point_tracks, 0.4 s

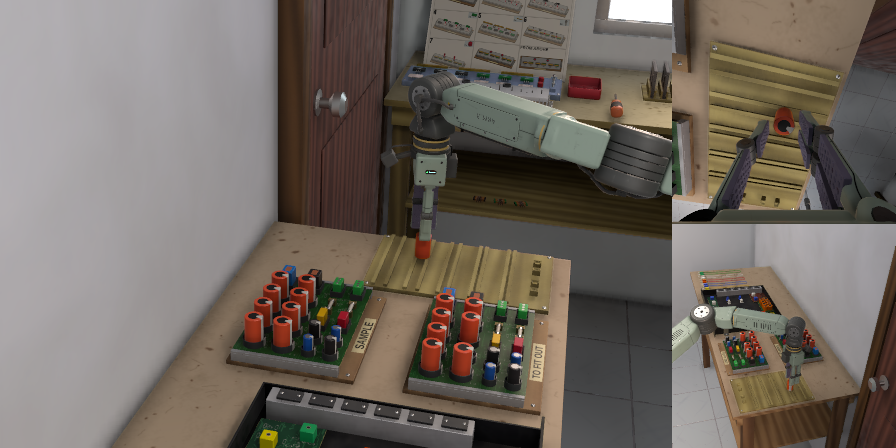R 160 2 1719, -3 90 44, 3 -43 90, 38. Base. Camera 809, 3 -90 -43
0: (428.6, 162.1, 1.667)
1: (424.4, 231.0, 1.693)
2: (422.8, 217.0, 1.745)
base: (0.000, 0.000, 0.000)

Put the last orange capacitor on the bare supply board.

0: (427.8, 173.4, 1.676)
1: (423.7, 241.7, 1.702)
2: (422.1, 227.5, 1.754)
